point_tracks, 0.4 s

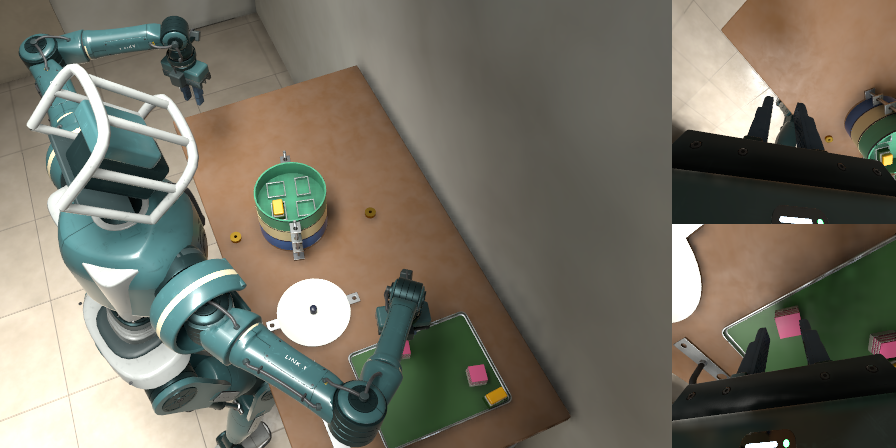R 144 252 1441, 1 53 85, 99 -11 5, 39. L -367 -326 1641, 2 54 84, 89 38 -26, 28. Base. Camera 1435, -1 -53 -85
0: (402.8, 312.4, 1.340)
1: (385.7, 335.9, 1.440)
2: (411.6, 332.8, 1.443)
10: (182.6, 61.3, 1.540)
11: (200.4, 99.4, 1.635)
12: (185.2, 93.3, 1.647)
base: (0.000, 0.000, 0.000)

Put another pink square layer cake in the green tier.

0: (405.3, 316.2, 1.342)
1: (388.2, 339.4, 1.442)
2: (414.1, 336.4, 1.445)
10: (182.6, 61.3, 1.540)
11: (200.4, 99.4, 1.635)
12: (185.1, 93.3, 1.647)
